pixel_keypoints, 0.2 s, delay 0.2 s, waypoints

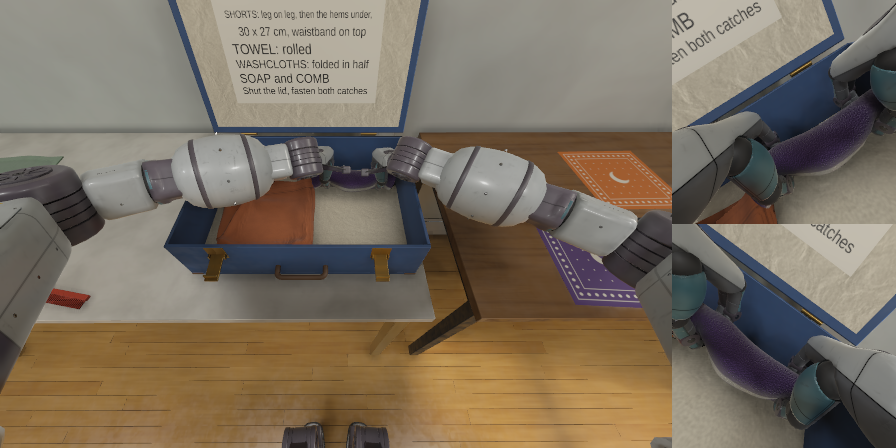R 139 -139 816, 0 48 87, -6 -87 48, 15, tips 23 43 152, 29 77 154, 6 79 153. L -30 -146 817, 7 47 88, -7 88 -47, 17, tips 22 -41 152, 30 -78 155, 6 -79 154. Base. Head 0 54. Camera 625, 0 -58 -81

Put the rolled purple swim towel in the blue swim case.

R547396502542440504540433496t499509498i501493497m499498499 L486394502489437504490429496t500489497i500508498m500503499 B500500500 E500501
